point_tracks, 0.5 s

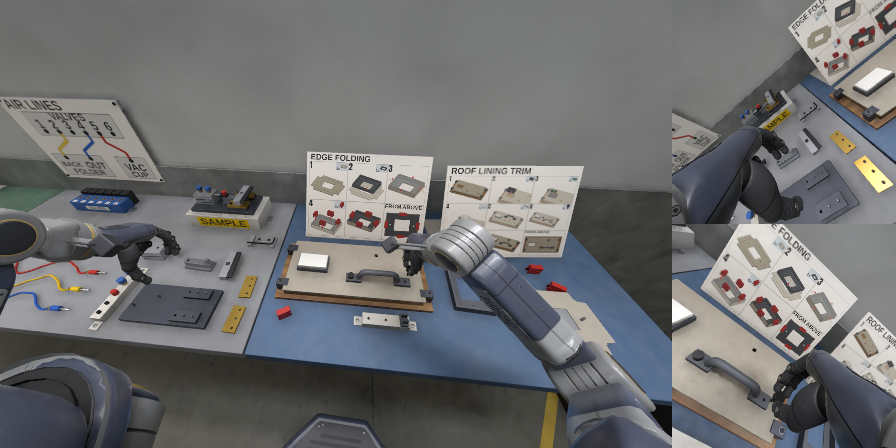R 191 110 571, 0 74 68, 10 -67 73, 9, tips 15 33 124, 24 58 125, 6 58 125, -10 41 57, -22 41 52. L -385 86 487, 0 73 69, -12 68 -72, 61, tips 15 -9 124, 24 -84 125, 7 -84 125, -10 -41 66, -21 -39 59. Base. Head 7 43. Camera 596, 0 -73 -68
0: (422.0, 232.8, 0.490)
1: (410.5, 270.8, 0.561)
2: (408.9, 261.4, 0.582)
3: (0.015, 0.033, 0.124)
4: (0.024, 0.058, 0.125)
5: (0.006, 0.058, 0.125)
6: (-0.010, 0.041, 0.057)
7: (-0.022, 0.041, 0.052)
10: (122.7, 222.5, 0.405)
11: (144.6, 278.7, 0.458)
12: (170.3, 248.6, 0.516)
13: (0.015, -0.009, 0.124)
14: (0.024, -0.084, 0.125)
15: (0.007, -0.084, 0.125)
16: (-0.010, -0.041, 0.066)
17: (-0.021, -0.039, 0.059)
base: (0.000, 0.000, 0.000)
head: (0.121, 0.752)

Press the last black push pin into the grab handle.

0: (419.2, 242.5, 0.530)
1: (408.5, 275.1, 0.604)
2: (407.5, 269.0, 0.619)
3: (0.016, 0.047, 0.120)
4: (0.022, 0.050, 0.122)
5: (0.006, 0.052, 0.122)
6: (-0.010, 0.043, 0.056)
7: (-0.021, 0.041, 0.051)
10: (122.5, 222.4, 0.405)
11: (144.5, 278.6, 0.458)
12: (170.2, 248.6, 0.516)
16: (-0.010, -0.040, 0.065)
head: (0.119, 0.751)
